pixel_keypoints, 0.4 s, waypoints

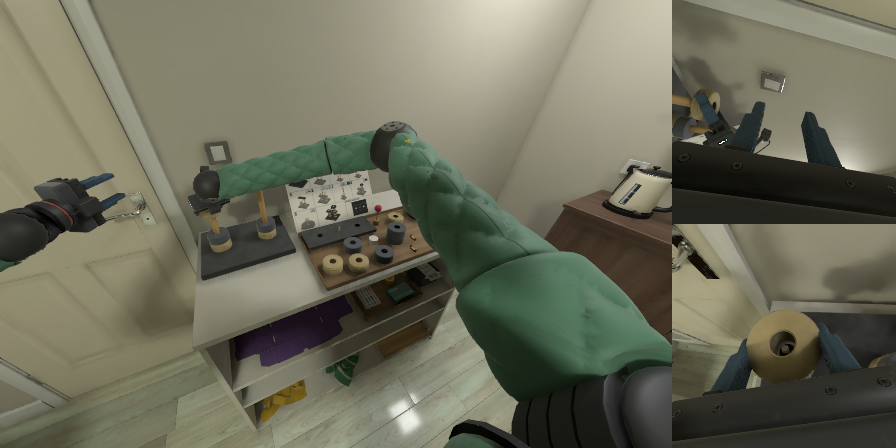R -453 -55 797, -51 24 83, 74 -38 56, 68. L -565 -93 566, 6 -57 82, 1 -82 -57, 44. Base. Head -22 34. Camera 1468, 1 -82 -57

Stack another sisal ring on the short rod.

R379482544366501544388489534 L227480500270426500284460500 B500500500 E501500
